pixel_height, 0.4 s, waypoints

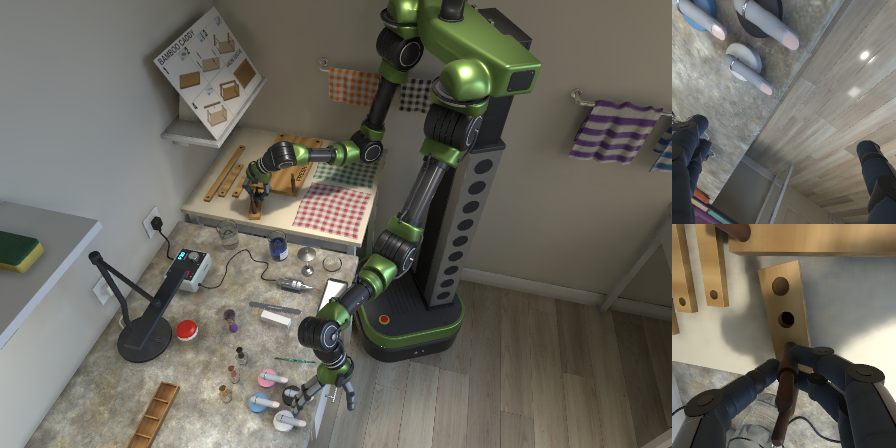R -297 1147 1221, -24 97 3, 96 24 -11, 4, tips 0 -10 144, 12 14 146, -12 9 146. L -27 1147 441, -25 88 -41, 93 33 15, 126, tips 0 75 145, 12 -74 147, -12 -74 147. Base. Camera 1219, 0 73 68, 100 0 0

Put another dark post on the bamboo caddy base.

R262175120502519491496t500508497i500490497m500494498 L323405073500500500500 B500500500
